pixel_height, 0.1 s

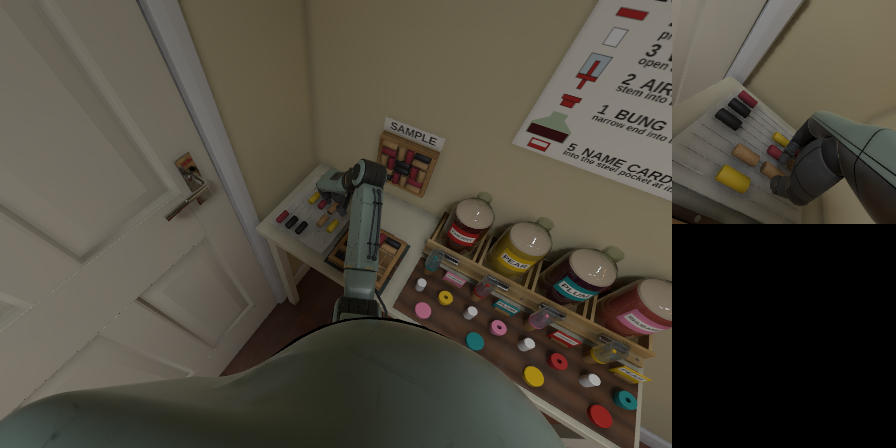R -7 739 601, 8 99 14, -76 -3 65, 10, tips 20 35 148, 21 77 150, 8 52 89, -13 48 80. Base. Head 21 55. Camera 802, 0 82 57, 100 0 0

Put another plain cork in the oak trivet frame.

R332201055503489502501t500501500i500500500m500500501r500500500 B500500500
